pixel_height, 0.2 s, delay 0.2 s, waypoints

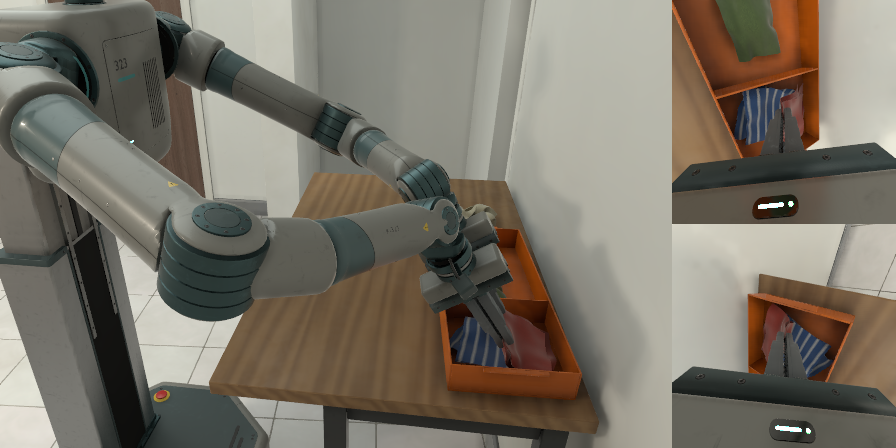R 271 552 682, 54 84 5, -84 54 10, 3. L 280 551 760, 52 83 -18, 83 -54 -10, 4. Base. Camera 625, 0 45 89, 100 1 0

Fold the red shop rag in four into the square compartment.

R477348042501502515497 L472318044501502515496 B499501500
